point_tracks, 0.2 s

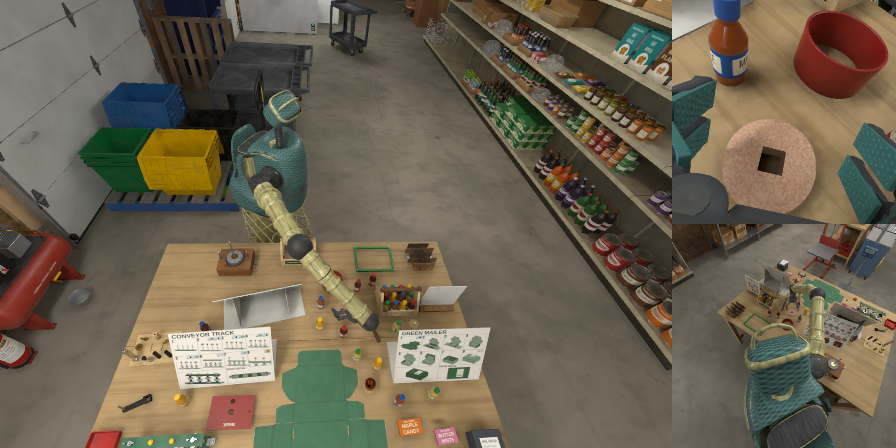R 34 435 1554, -54 -9 84, 78 -44 45, 108. Base. Camera 1518, 6 -66 -75
0: (354.8, 312.4, 1.453)
1: (332.1, 311.5, 1.525)
2: (350.5, 297.9, 1.583)
base: (0.000, 0.000, 0.000)

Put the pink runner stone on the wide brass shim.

0: (354.3, 314.9, 1.475)
1: (331.9, 313.8, 1.547)
2: (350.2, 300.4, 1.604)
